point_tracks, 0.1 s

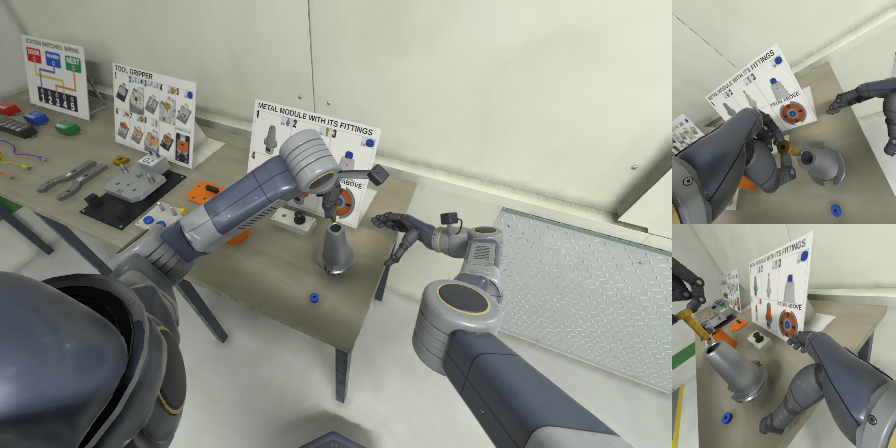R 112 43 743, -84 44 32, -13 -74 66, 96, tips 15 -21 118, 21 115 119, 4 116 120, -13 116 116, -28 113 96. L -8 -36 649, 0 66 75, -12 74 -66, 9, tips 17 -31 106, 18 -63 108, 6 -45 62, -10 -43 56, -22 -42 50. Base. Head 23 48. Camera 698, 0 -67 -75
0: (424.3, 219.2, 0.705)
1: (385.1, 259.1, 0.705)
2: (374.4, 223.1, 0.781)
3: (0.015, -0.021, 0.118)
4: (0.021, 0.115, 0.119)
5: (0.004, 0.116, 0.120)
6: (-0.013, 0.116, 0.116)
7: (-0.028, 0.113, 0.096)
10: (330.4, 162.1, 0.559)
11: (330.4, 211.4, 0.640)
12: (332.1, 202.2, 0.659)
13: (0.017, -0.031, 0.106)
14: (0.018, -0.063, 0.108)
15: (0.006, -0.045, 0.062)
16: (-0.010, -0.043, 0.056)
17: (-0.022, -0.042, 0.050)
base: (0.000, 0.000, 0.000)
head: (0.396, 0.838)

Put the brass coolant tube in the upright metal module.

0: (424.1, 219.1, 0.705)
1: (384.9, 259.0, 0.705)
2: (374.2, 223.0, 0.782)
3: (0.015, -0.022, 0.118)
6: (-0.013, 0.115, 0.116)
10: (333.4, 166.5, 0.560)
11: (333.2, 214.1, 0.643)
12: (334.4, 207.6, 0.656)
13: (0.017, -0.035, 0.104)
14: (0.019, -0.056, 0.105)
15: (0.006, -0.044, 0.063)
16: (-0.010, -0.044, 0.055)
